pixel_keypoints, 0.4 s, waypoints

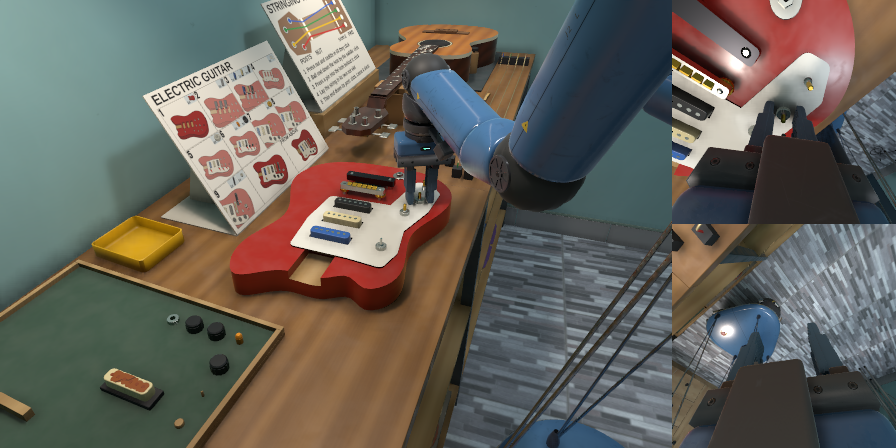R 495 -203 1019, 4 83 55, 75 -39 54, 60. L 158 -54 910, 5 83 55, 100 -7 3, 27. Base. Camera 529, -4 -83 -55

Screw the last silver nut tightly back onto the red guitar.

R745271500 L581345474591435476566438476 B500500500
